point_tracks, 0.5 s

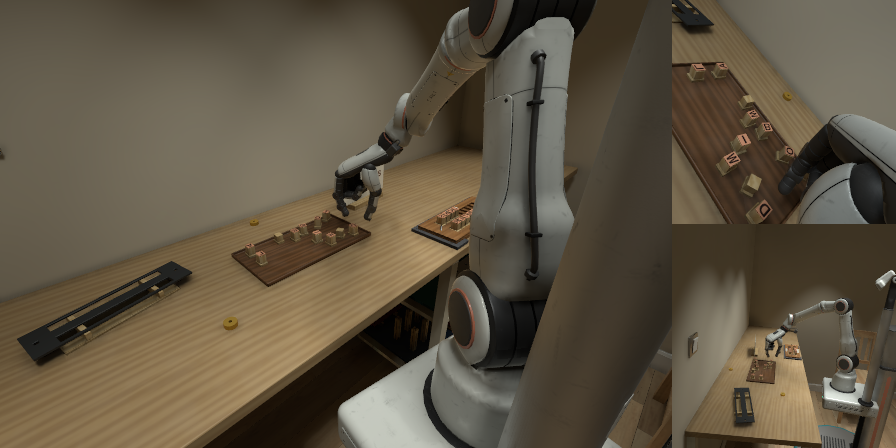R 55 -33 918, 3 89 45, -91 -17 38, 25, tips 21 34 177, 21 99 178, 9 62 105, -14 58 93, -31 56 85. Base. Camera 1264, -2 -89 -46
0: (355.3, 168.4, 0.863)
1: (363.0, 212.2, 0.909)
2: (347.7, 209.7, 0.926)
3: (0.021, 0.034, 0.177)
4: (0.021, 0.099, 0.178)
5: (0.009, 0.062, 0.105)
6: (-0.014, 0.058, 0.093)
7: (-0.031, 0.056, 0.085)
base: (0.000, 0.000, 0.000)

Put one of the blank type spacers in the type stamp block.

0: (339.3, 174.4, 0.861)
1: (347.6, 217.7, 0.908)
2: (332.3, 215.4, 0.923)
4: (0.021, 0.098, 0.178)
5: (0.008, 0.062, 0.106)
7: (-0.030, 0.056, 0.084)
